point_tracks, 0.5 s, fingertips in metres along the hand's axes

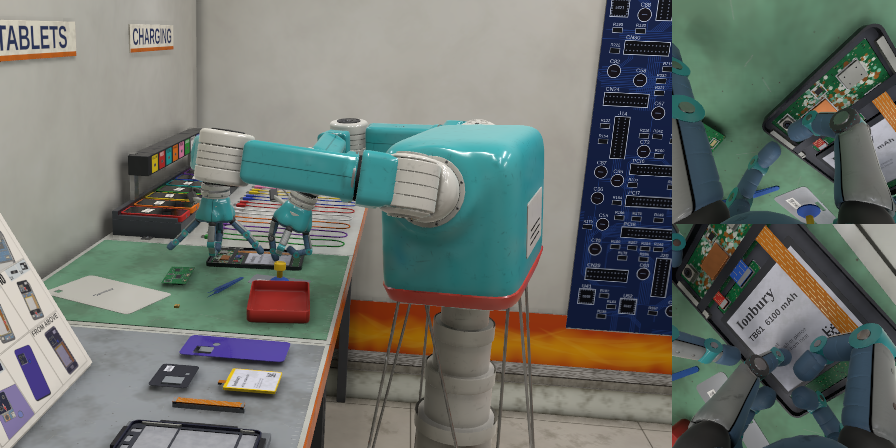R -127 70 1642, -41 88 24, 91 40 6, 5, tips 0 0 123, 19 0 91, 0 19 91, -19 0 91. L -257 64 1620, -4 97 25, 4 -24 97, 14, tips 0 14 111, 96 0 109, 0 -14 111, -96 0 109. Base. Camera 1303, 4 -97 -25
0: (298.0, 206.0, 1.613)
1: (270.7, 252.9, 1.641)
2: (281.5, 257.6, 1.643)
3 thumb: (0.000, 0.000, 0.123)
4 index: (0.019, 0.000, 0.091)
5 middle: (0.000, 0.019, 0.091)
6 ring: (-0.019, 0.000, 0.091)
10: (214.6, 198.0, 1.590)
11: (216.1, 250.7, 1.636)
12: (213.0, 255.2, 1.603)
13 thumb: (0.000, 0.014, 0.111)
14 index: (0.096, 0.000, 0.109)
15 middle: (0.000, -0.014, 0.111)
16 ring: (-0.096, 0.000, 0.109)
base: (0.000, 0.000, 0.000)

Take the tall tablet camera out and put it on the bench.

0: (297.5, 211.2, 1.617)
1: (270.5, 257.9, 1.646)
2: (282.6, 263.0, 1.648)
3 thumb: (0.000, -0.002, 0.125)
4 index: (0.019, 0.000, 0.092)
5 middle: (0.000, 0.020, 0.091)
6 ring: (-0.019, 0.000, 0.092)
10: (214.3, 199.9, 1.595)
11: (215.7, 252.4, 1.642)
12: (212.7, 256.9, 1.609)
14 index: (0.095, 0.000, 0.109)
16 ring: (-0.095, 0.000, 0.109)
